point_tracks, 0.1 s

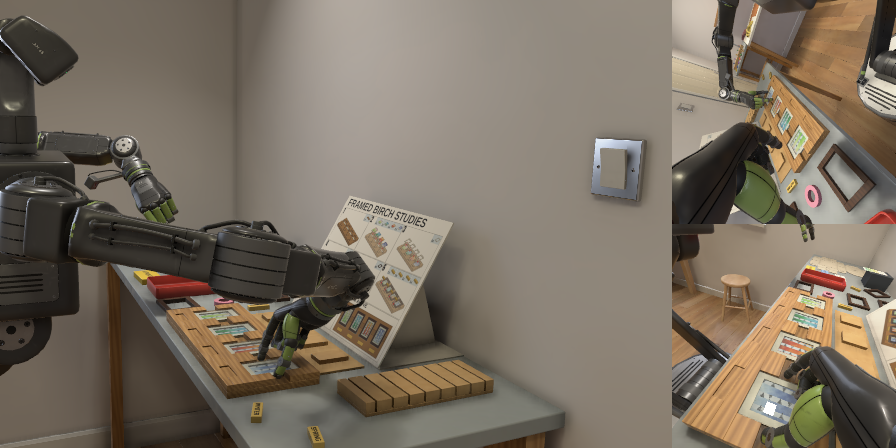R -114 241 1187, -41 91 -4, -43 -15 89, 46, tips 14 5 125, 15 89 126, 6 43 71, -10 41 63, -22 40 57. L -396 27 1562, 38 87 31, -35 -17 92, 64, tips 15 7 124, 15 -100 125, 6 -44 75, -10 -40 66, -22 -39 59. Base. Camera 461, 3 -99 -16
0: (298.0, 297.9, 1.192)
1: (276.3, 367.2, 1.157)
2: (263.3, 354.6, 1.216)
3: (0.014, 0.005, 0.125)
4: (0.015, 0.089, 0.126)
5: (0.006, 0.043, 0.071)
6: (-0.010, 0.041, 0.063)
7: (-0.022, 0.040, 0.057)
10: (138.1, 188.3, 1.525)
11: (160.5, 231.3, 1.600)
12: (164.8, 238.1, 1.523)
13: (0.015, 0.007, 0.124)
14: (0.015, -0.100, 0.125)
15: (0.006, -0.044, 0.075)
16: (-0.010, -0.040, 0.066)
17: (-0.022, -0.039, 0.059)
base: (0.000, 0.000, 0.000)

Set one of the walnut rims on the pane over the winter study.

0: (298.0, 297.9, 1.192)
1: (276.5, 367.3, 1.157)
2: (263.2, 354.5, 1.217)
3: (0.014, 0.004, 0.125)
5: (0.006, 0.043, 0.074)
6: (-0.010, 0.041, 0.065)
7: (-0.022, 0.039, 0.058)
10: (138.2, 188.3, 1.525)
11: (160.6, 231.4, 1.600)
12: (164.9, 238.1, 1.523)
16: (-0.010, -0.040, 0.067)
17: (-0.021, -0.039, 0.059)
